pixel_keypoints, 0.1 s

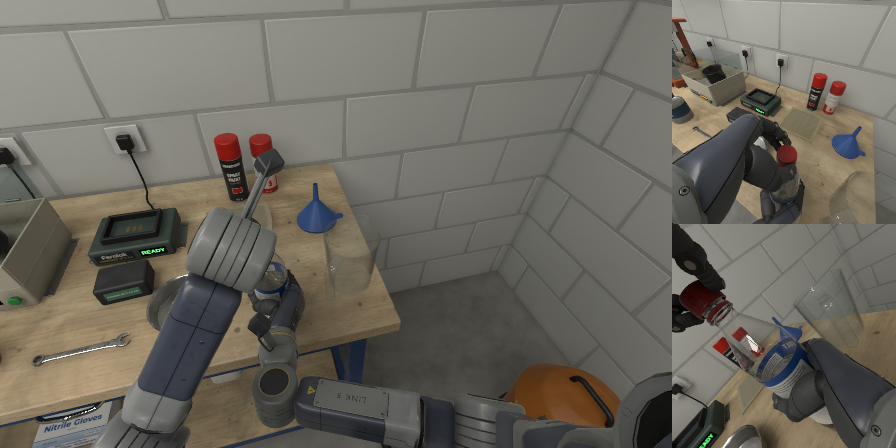R -148 118 671, -68 -32 66, 72 -48 51, 28, tips 14 26 121, 21 71 123, 4 66 124, -12 71 120, -28 100 105. L -130 19 552, 31 21 93, 88 32 -36, 26, tips 16 -29 124, 24 -71 125, 5 -71 125, -10 -42 56, -22 -42 51. Camera 1534, 0 -74 -68

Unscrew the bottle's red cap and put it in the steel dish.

R463630502421592507433580495t503537487i500485498m501497499r500496499l499499501 L385494488430517509413511490t503468487i498518495m500515495r500499500l500500500
